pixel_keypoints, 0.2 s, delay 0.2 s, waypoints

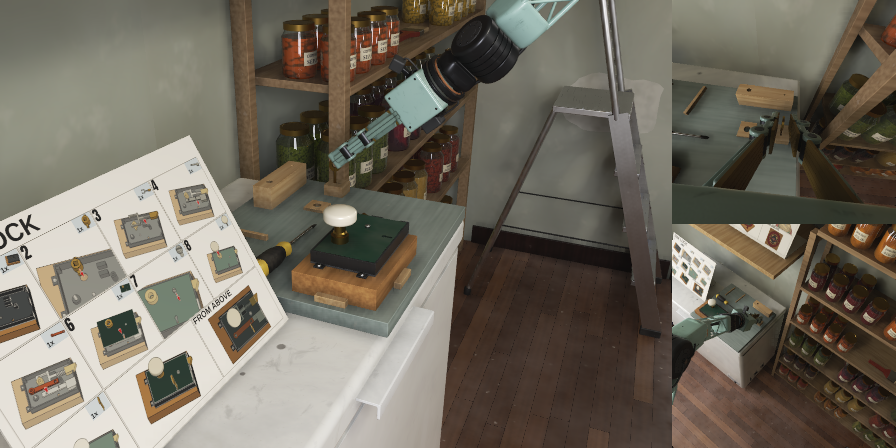R 17 -139 1319, -69 45 56, 41 -39 82, 21. Camera 559, 0 -90 -43

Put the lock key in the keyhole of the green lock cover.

R545360511497411511505401510
